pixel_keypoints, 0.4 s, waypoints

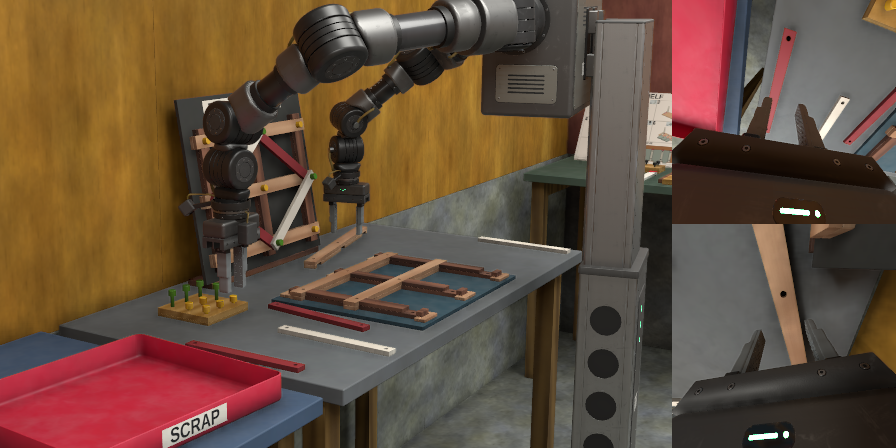R 27 13 2735, 0 98 21, -95 -7 32, 57. L -184 105 1890, 0 98 21, 50 -18 85, 34. Base. Camera 1432, 0 -98 -21

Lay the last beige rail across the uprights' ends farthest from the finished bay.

R509454502524522502496519502 L395488500 B500500500
